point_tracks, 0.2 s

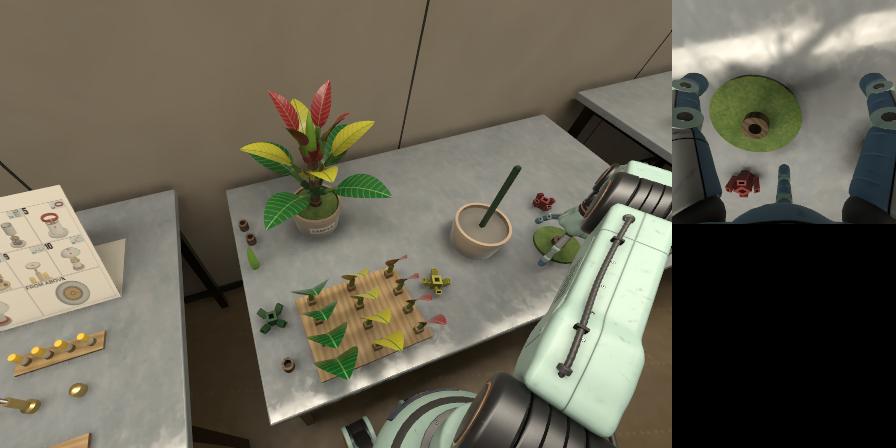R 648 63 917, -2 62 79, -95 -27 18, 142, tips 0 -92 141, 79 46 141, -80 46 141. Base. Head -20 53. Camera 811, 0 -60 -80
0: (581.8, 219.0, 0.823)
1: (585.7, 252.5, 0.902)
2: (526.4, 237.0, 0.932)
3: (0.000, -0.092, 0.141)
4: (0.079, 0.046, 0.141)
5: (-0.080, 0.046, 0.141)
base: (0.000, 0.000, 0.000)
head: (-0.352, 0.921)

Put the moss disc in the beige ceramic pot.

0: (577.3, 223.4, 0.838)
1: (581.5, 255.9, 0.917)
2: (523.2, 240.6, 0.947)
3: (0.000, -0.090, 0.142)
4: (0.076, 0.044, 0.143)
5: (-0.075, 0.043, 0.144)
